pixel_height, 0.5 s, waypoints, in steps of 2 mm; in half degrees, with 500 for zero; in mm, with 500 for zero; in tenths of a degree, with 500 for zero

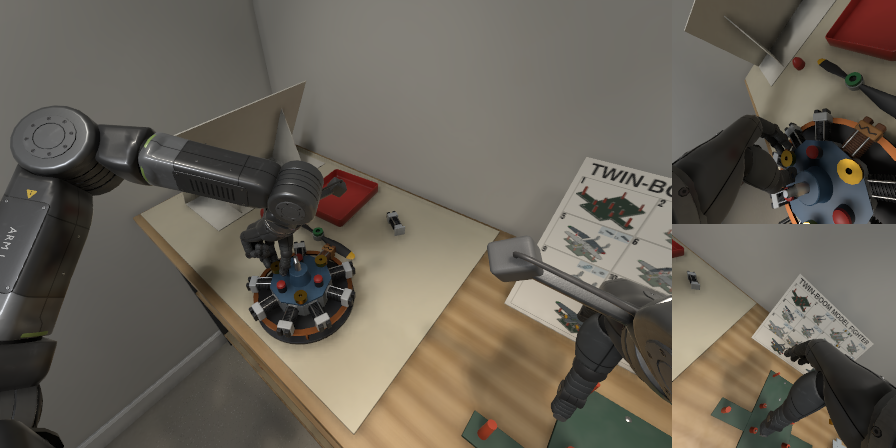R 221 323 131, 0 100 0, 67 0 74, 96, tips 15 -12 123, 21 106 124, 4 106 125, -13 107 122, -28 104 102. L -155 460 386, -8 97 -22, 71 -11 -70, 26, tips 15 -26 124, 23 -68 126, 7 -67 126, -10 -40 60, -22 -40 54. Base. Camera 1398, -5 68 73, 100 8 0

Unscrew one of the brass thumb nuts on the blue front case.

R579356537500500500500 L276265469500635499492t500497501i500505500m499506500r500500505l501501505
